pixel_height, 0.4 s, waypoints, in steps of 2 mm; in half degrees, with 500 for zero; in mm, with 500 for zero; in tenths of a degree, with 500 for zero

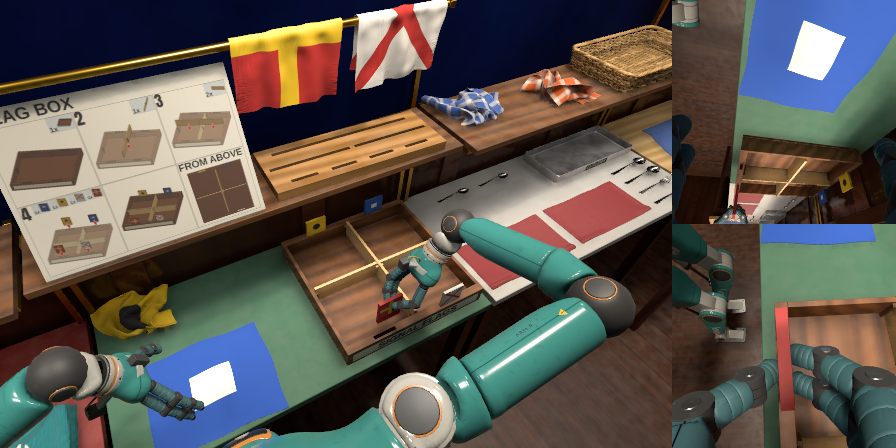R 148 826 562, -50 83 -23, -46 -3 89, 2, tips 0 -9 145, 12 9 146, -12 9 146. L -289 771 350, 36 86 36, -65 -5 76, 126, tips 0 75 145, 12 -74 147, -12 -74 147. Base. Camera 1795, 1 71 70, 100 -2 0

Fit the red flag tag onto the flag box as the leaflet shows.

R392309467500500500498t500525485i500479489m500479489 L172378512i500500500m500500500 B500500500
